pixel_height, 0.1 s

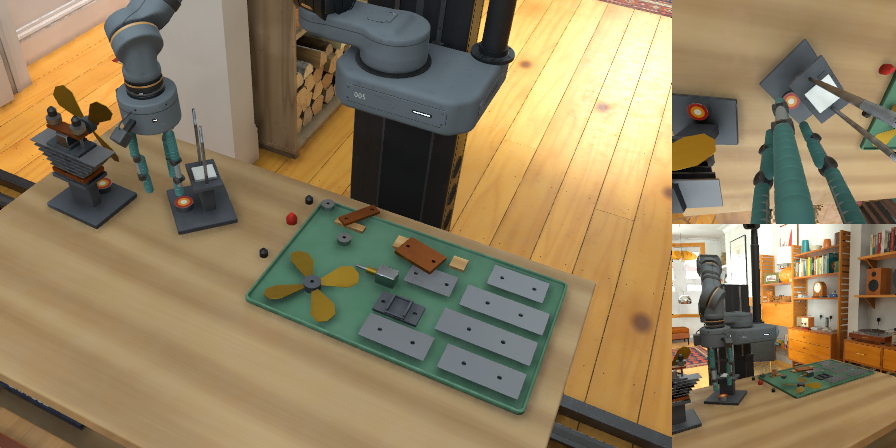R -294 816 1012, 4 100 1, 93 -4 36, 52. Base. Camera 899, 2 67 74, 100 -3 0

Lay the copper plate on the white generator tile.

R159156144500488499500 B500500500
